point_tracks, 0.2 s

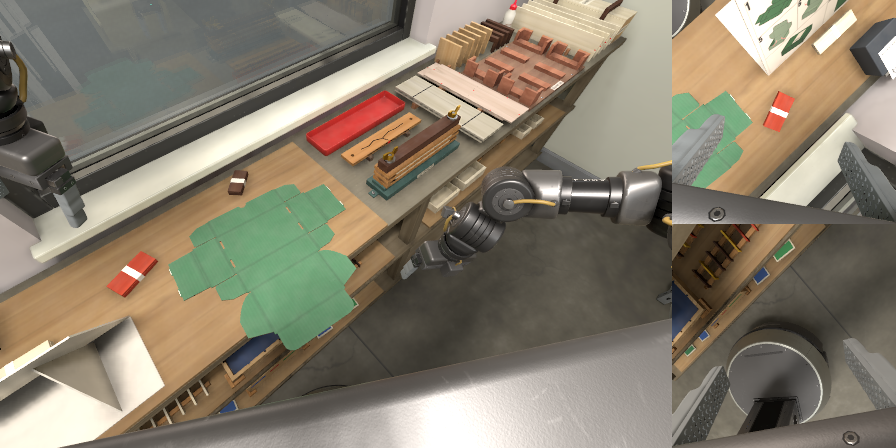R 214 113 746, -21 51 83, 96 -5 28, 98. L -407 -27 425, -29 62 73, -94 -34 -9, 98. Base. Head -11 56. Camera 736, 0 -56 -83
0: (450.6, 247.7, 0.647)
1: (402.3, 272.5, 0.730)
2: (445.7, 268.1, 0.763)
10: (-9.4, 128.8, 0.338)
11: (-8.9, 187.8, 0.420)
12: (79.3, 217.5, 0.430)
base: (0.000, 0.000, 0.000)
head: (-0.185, 0.976)

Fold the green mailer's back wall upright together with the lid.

0: (453.8, 269.2, 0.632)
1: (399.2, 284.8, 0.702)
2: (425.8, 283.9, 0.745)
10: (21.7, 146.0, 0.388)
11: (62.7, 197.6, 0.494)
12: (101.7, 216.9, 0.475)
